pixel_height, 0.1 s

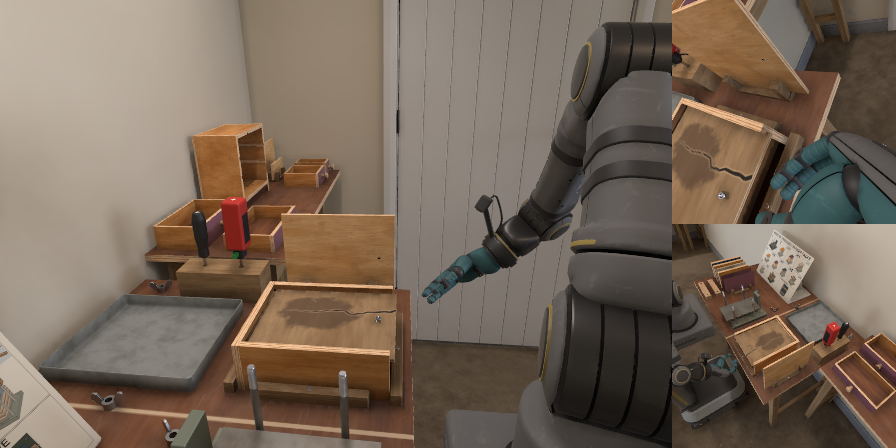R 149 368 615, -80 30 -52, -19 69 70, 22, tips 13 22 104, 17 57 105, 4 57 105. Base. Camera 479, -2 36 93, 100 4 0

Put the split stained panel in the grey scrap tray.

R431298102476523503501t500500500i501500500m500500500
